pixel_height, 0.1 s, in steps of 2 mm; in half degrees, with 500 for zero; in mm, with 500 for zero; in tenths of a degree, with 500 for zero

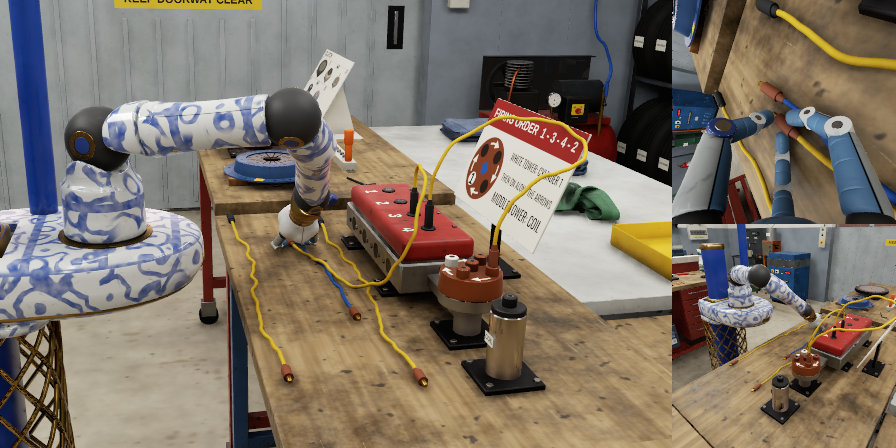R -89 601 1703, -20 64 74, 17 77 -62, 20, tips 0 -22 147, 16 2 144, -15 6 144. Base. Camera 1437, 1 31 95, 100 -2 0

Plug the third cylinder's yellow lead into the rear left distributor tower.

R290240416500500501503t500504499i500508503m499504502 B500500500
